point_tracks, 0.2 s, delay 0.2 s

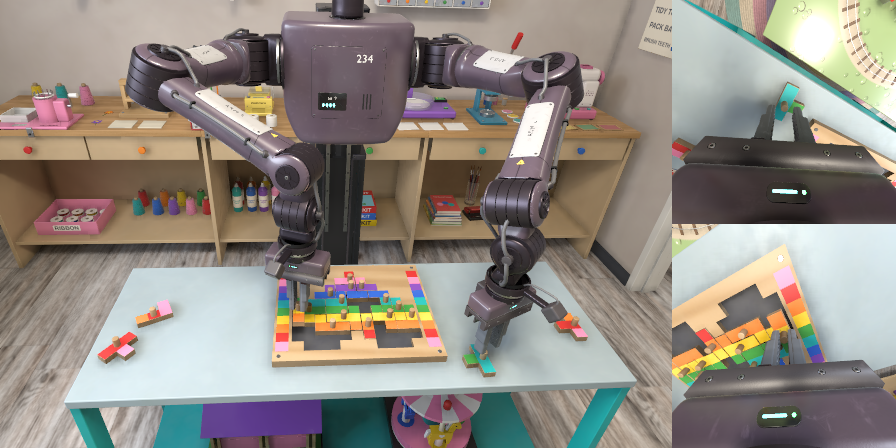R -72 153 860, -3 85 53, -96 -17 22, 10. L 274 213 800, -4 85 53, -88 23 -42, 25. Base. Camera 651, 3 -85 -53
0: (296.7, 251.9, 0.796)
1: (305.1, 303.8, 0.857)
2: (290.3, 300.5, 0.863)
10: (503.1, 290.6, 0.736)
11: (478.0, 345.6, 0.791)
12: (496.1, 337.2, 0.809)
base: (0.000, 0.000, 0.000)

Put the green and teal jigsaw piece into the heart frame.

0: (295.6, 252.4, 0.797)
1: (301.5, 303.7, 0.859)
2: (291.8, 301.5, 0.863)
10: (502.1, 290.7, 0.736)
11: (477.1, 345.8, 0.791)
12: (495.3, 337.4, 0.810)
